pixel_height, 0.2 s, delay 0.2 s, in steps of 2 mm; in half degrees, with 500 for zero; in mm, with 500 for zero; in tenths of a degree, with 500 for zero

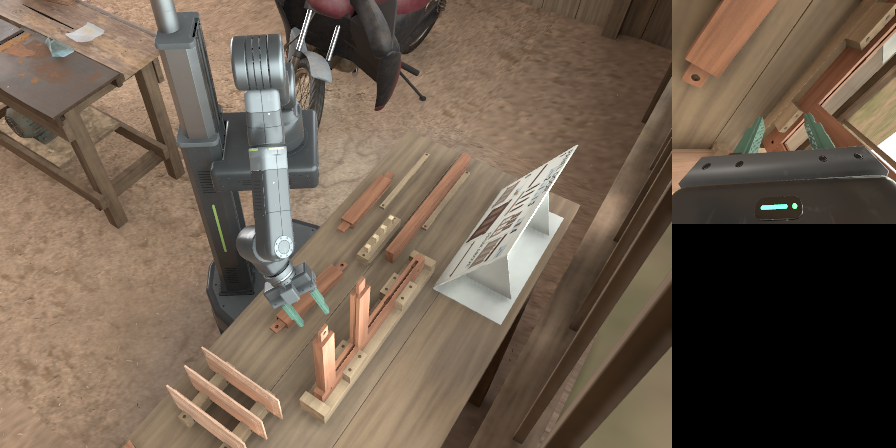R -73 1174 695, 48 82 -30, 87 -43 24, 58. Base. Camera 2072, -1 77 63, 100 1 0

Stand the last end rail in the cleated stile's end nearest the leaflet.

R313300444529519504500 B500500500
